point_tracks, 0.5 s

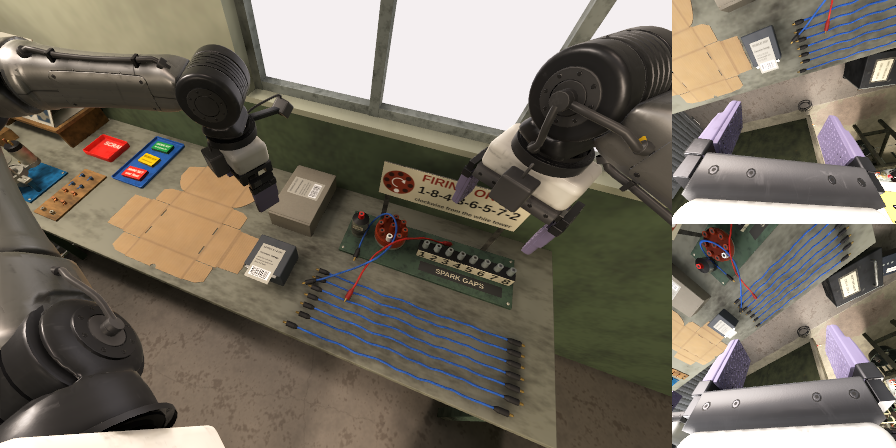R 212 -14 375, 0 56 83, 65 63 -42, 94. L -147 -70 497, 0 56 83, 65 63 -42, 94. Base. Head 49 56. Camera 842, 0 -56 -83
0: (557.1, 138.4, 0.276)
1: (461.4, 187.0, 0.399)
2: (539.7, 241.0, 0.351)
10: (228.1, 123.5, 0.397)
11: (268.0, 201.9, 0.473)
12: (233.2, 164.2, 0.521)
base: (0.000, 0.000, 0.000)
head: (0.863, 0.981)

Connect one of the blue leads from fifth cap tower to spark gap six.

0: (557.2, 139.0, 0.275)
1: (461.4, 187.3, 0.399)
2: (539.7, 241.4, 0.351)
10: (228.2, 123.8, 0.397)
11: (267.9, 202.2, 0.473)
12: (233.1, 164.4, 0.521)
base: (0.042, -0.080, 0.266)
